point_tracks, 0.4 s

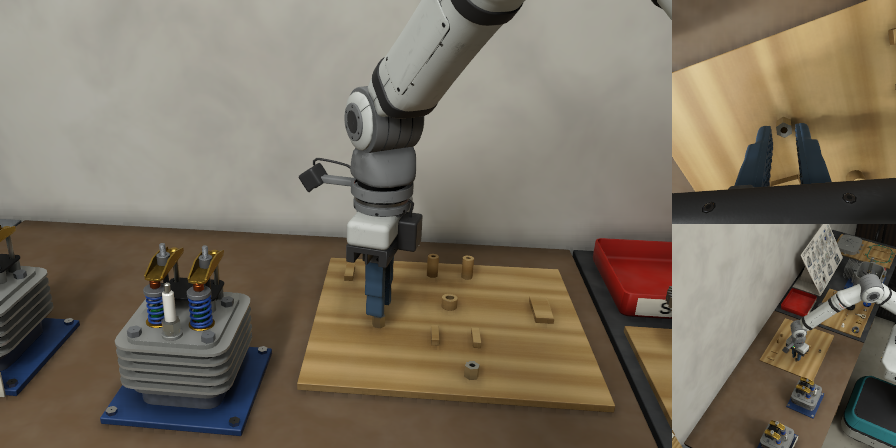R 52 91 810, 0 92 40, 34 -37 86, 20. Base. Camera 450, 0 -92 -40
0: (380.5, 206.4, 0.763)
1: (373.1, 306.8, 0.793)
2: (382.6, 291.2, 0.827)
base: (0.000, 0.000, 0.000)

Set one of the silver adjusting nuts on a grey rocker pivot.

0: (380.1, 221.0, 0.769)
1: (372.7, 320.0, 0.800)
2: (382.2, 304.0, 0.834)
